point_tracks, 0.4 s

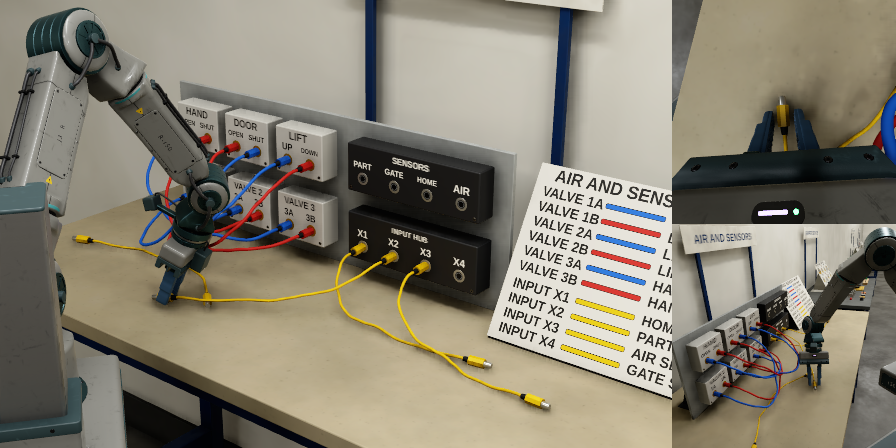R -297 122 1979, -36 81 46, 32 -36 88, 25. Base. Camera 847, -1 -93 -36
0: (187.6, 237.3, 1.924)
1: (161.2, 297.0, 1.960)
2: (172.7, 286.7, 1.999)
base: (0.000, 0.000, 0.000)

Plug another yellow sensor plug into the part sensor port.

0: (187.6, 238.1, 1.925)
1: (164.5, 294.9, 1.972)
2: (169.7, 290.3, 1.989)
